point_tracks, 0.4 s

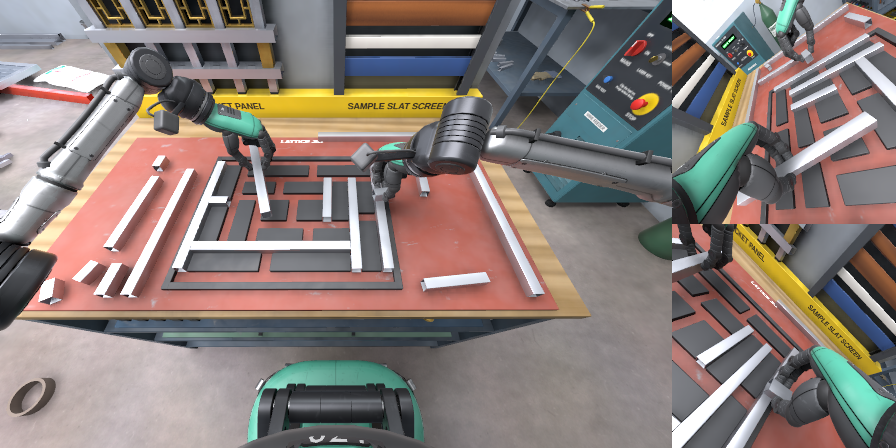R 100 -69 465, 0 56 83, -20 -82 54, 15, tips 15 32 124, 24 63 125, 7 62 125, -10 43 56, -22 42 51. L -181 -137 512, 0 55 83, -95 26 -17, 16, tips 15 -31 124, 23 -62 125, 6 -62 125, -10 -42 56, -22 -42 51. Base. Head 0 41. Camera 426, 0 -55 -83
0: (396.5, 139.6, 0.365)
1: (386.0, 196.1, 0.455)
2: (380.6, 183.5, 0.474)
3: (0.015, 0.032, 0.124)
4: (0.024, 0.063, 0.125)
5: (0.007, 0.062, 0.125)
6: (-0.010, 0.043, 0.056)
7: (-0.022, 0.042, 0.051)
10: (236.4, 112.5, 0.412)
11: (247.8, 164.8, 0.509)
12: (263.6, 161.5, 0.515)
13: (0.015, -0.031, 0.124)
14: (0.023, -0.062, 0.125)
15: (0.006, -0.062, 0.125)
16: (-0.010, -0.042, 0.056)
17: (-0.022, -0.042, 0.051)
base: (0.000, 0.000, 0.000)
head: (-0.001, 0.718)

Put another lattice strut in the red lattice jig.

0: (377.9, 158.2, 0.370)
1: (369.2, 207.6, 0.464)
2: (368.2, 199.9, 0.475)
3: (0.017, 0.044, 0.120)
4: (0.023, 0.057, 0.123)
5: (0.006, 0.057, 0.123)
6: (-0.010, 0.042, 0.056)
10: (206.3, 126.8, 0.405)
11: (227.2, 175.6, 0.504)
12: (236.4, 175.4, 0.504)
13: (0.015, -0.042, 0.121)
14: (0.022, -0.056, 0.123)
15: (0.006, -0.057, 0.123)
17: (-0.021, -0.041, 0.051)
